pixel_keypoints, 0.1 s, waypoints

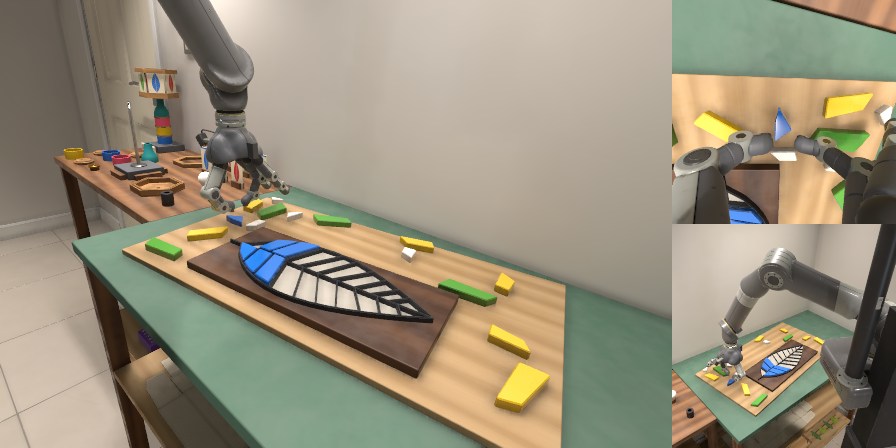R -218 -39 785, -4 91 42, 54 -34 77, 25, tips 0 -25 158, 30 125 156, 0 23 160, -30 125 157. Base. Camera 339, 6 -92 -39

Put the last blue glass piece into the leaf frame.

R398410512393492509411481515t500499501i500500500m500500501r500500500 B500500500
